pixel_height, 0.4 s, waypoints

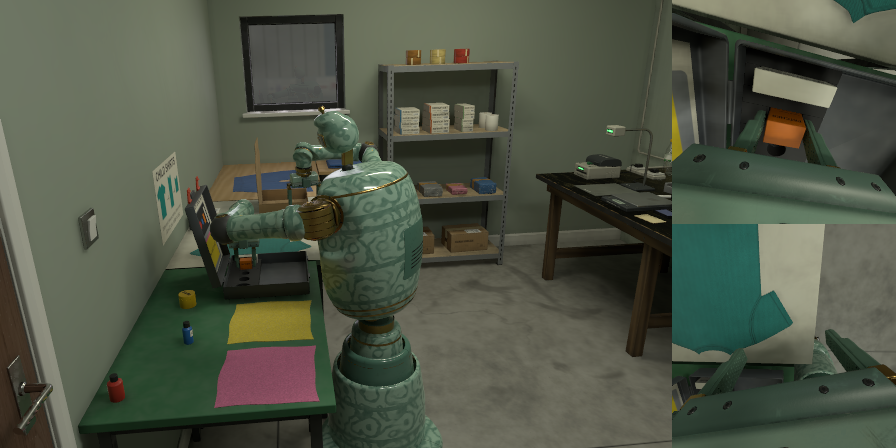R -149 594 2076, -4 99 13, 95 -1 32, 110. L -364 759 1810, 0 100 0, 100 0 9, 51. Base. Camera 803, -1 32 95, 100 3 0

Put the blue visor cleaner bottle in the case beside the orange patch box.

R303200209500498500500 L244253085502500501500 B500500500
